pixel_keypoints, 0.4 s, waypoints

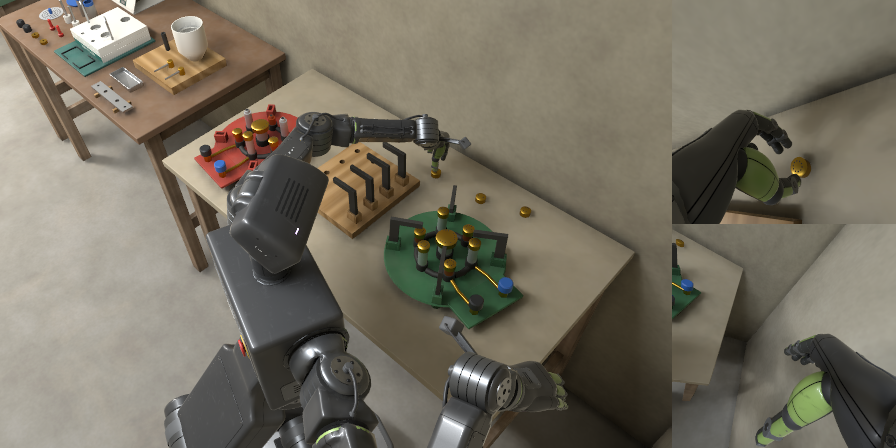R 291 288 955, 6 64 76, 92 -34 22, 96, tips 15 -12 123, 21 106 124, 4 106 125, -13 107 122, -28 104 102. L 299 -182 1722, 6 65 76, -40 71 -58, 35, tips 15 -21 124, 23 -72 125, 6 -72 125, -10 -41 66, -21 -39 59. Base. Camera 2082, -6 -65 -76

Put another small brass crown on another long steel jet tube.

R691712500 L601370514596423515600408512t500496500i500505500m500504500r500500500l500499500 B500500500
